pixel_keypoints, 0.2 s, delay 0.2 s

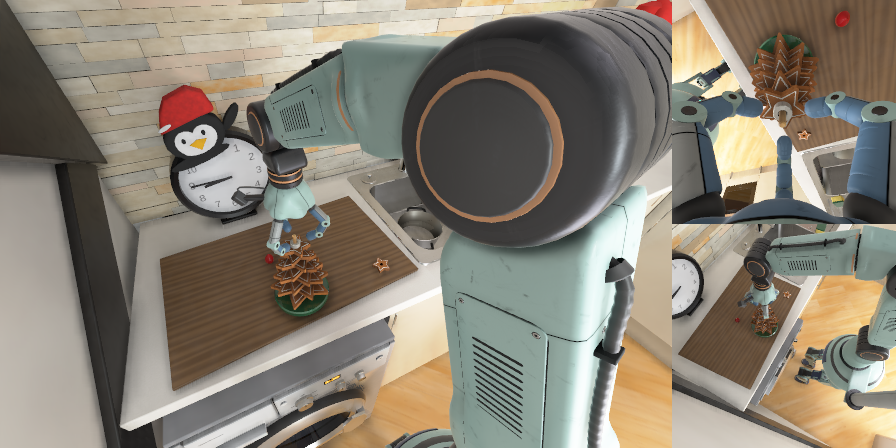R -88 33 589, 0 74 67, 43 -61 67, 48, tips 0 -32 133, 28 16 132, -28 16 132. Base. Camera 1539, 0 -74 -68

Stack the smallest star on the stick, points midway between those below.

R450436467448524474464496469t500500500i500500500m500500500 B500500500
